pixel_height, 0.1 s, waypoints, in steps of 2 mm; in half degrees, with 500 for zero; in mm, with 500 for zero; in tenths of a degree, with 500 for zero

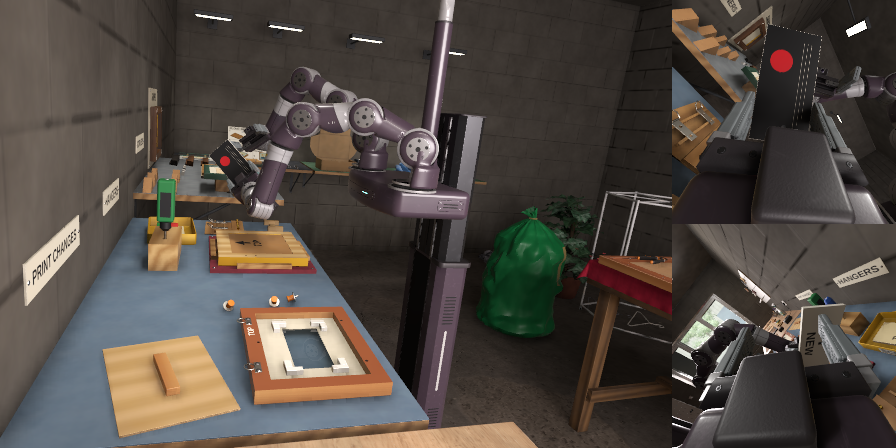R -294 104 1607, -21 -11 -97, -78 62 10, 93. L -281 217 1516, -42 -26 87, 69 -72 12, 79. Base. Camera 1310, 2 22 97, 100 -10 0

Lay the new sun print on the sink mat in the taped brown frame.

R244136603501499501500 L240174546500500500496 B500546499
